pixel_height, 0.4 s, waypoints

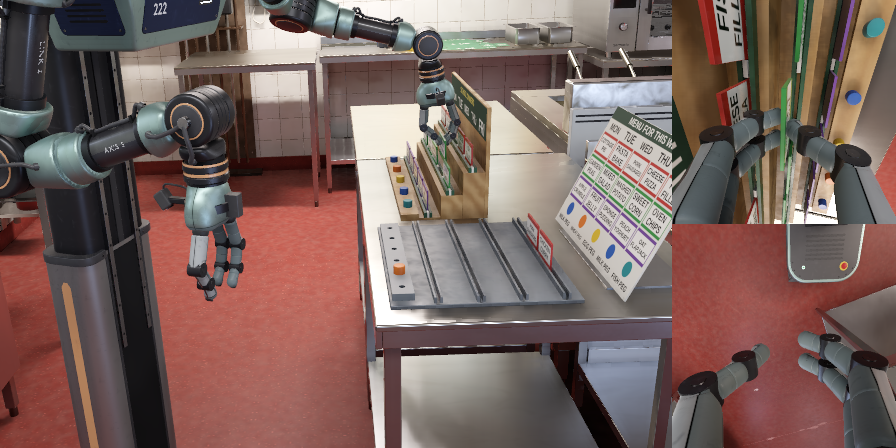R -180 425 932, 0 100 0, 32 0 95, 26, tips 0 -22 146, 12 21 147, -12 21 147. L 243 437 1757, 17 98 6, -98 17 0, 0, tips 0 9 145, 12 -8 146, -12 -7 147. Base. Camera 594, -1 35 94, 100 4 0

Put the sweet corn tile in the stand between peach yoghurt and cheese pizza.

R217282169500500500499t500499501i500500500m500500500 L439146135501500501500t500490495i500507497m500508497 B500500500
